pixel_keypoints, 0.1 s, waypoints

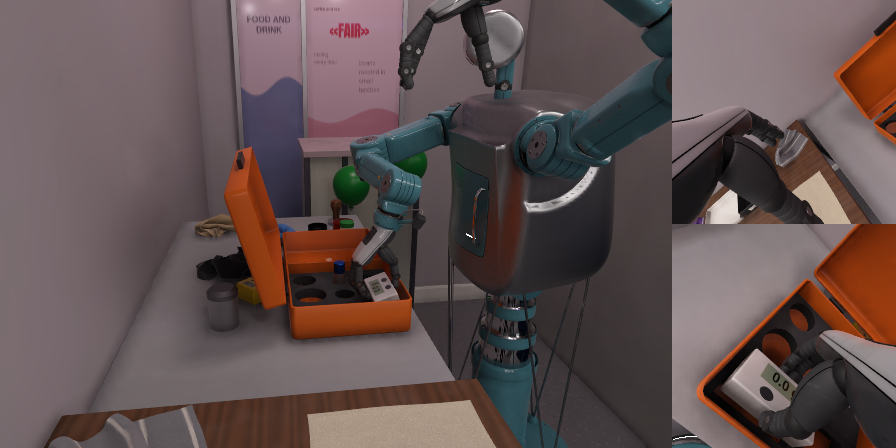R 97 137 1074, 31 89 34, -94 34 -3, 47, tips 14 17 124, 21 78 125, 4 79 125. L 153 -197 673, 0 95 31, 99 -5 14, 96, tips 15 12 123, 21 -106 124, 4 -106 125. Base. Camera 1340, 0 -95 -31

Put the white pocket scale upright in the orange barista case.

R528526503556592502533604503t501519496i499487498m500493499 L617141501651281501570281501 B500500500
